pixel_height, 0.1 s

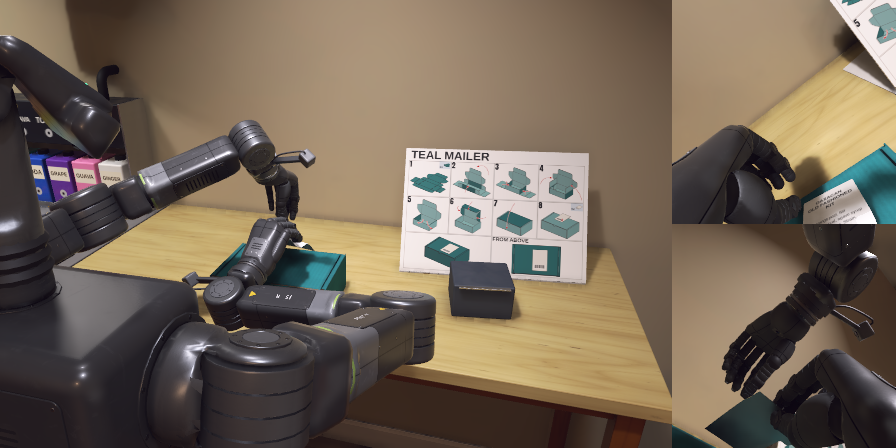R -116 445 954, 37 37 85, 15 -93 34, 0, tips 15 42 124, 21 52 126, 4 52 125, -12 47 120, -27 49 109. L -113 437 1042, 2 100 5, -27 5 -96, 14, tips 15 -32 125, 21 -61 125, 4 -61 125, -12 -61 122, -28 -63 109. Base. Camera 608, -1 40 92, 100 2 0

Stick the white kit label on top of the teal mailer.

R281245145500500500500t503517493i499486494m500493496r500500500 L288219164500500500499t500500500i500500499m500500500r500500500l500499500 B500500500
